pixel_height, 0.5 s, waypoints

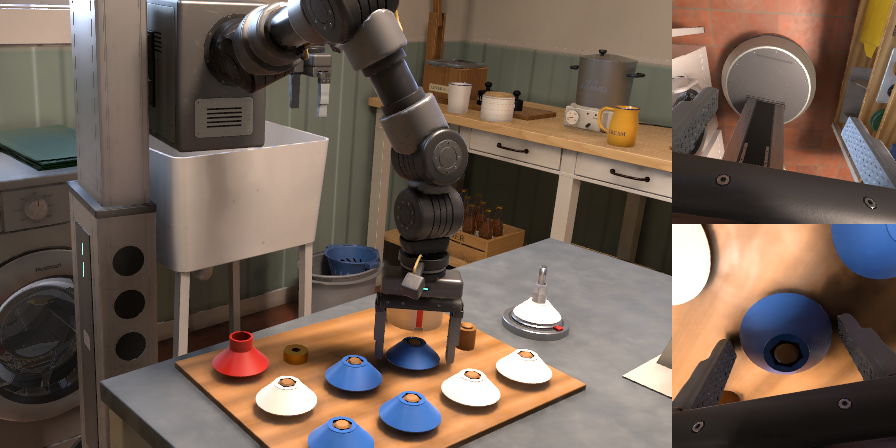R 142 504 997, 0 100 -1, -100 0 4, 91. L -47 273 1686, 0 100 0, 53 0 -85, 110. Base. Camera 536, 2 30 95, 100 -6 0

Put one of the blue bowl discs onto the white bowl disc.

R413349033500500500483 L307106263 B500500500
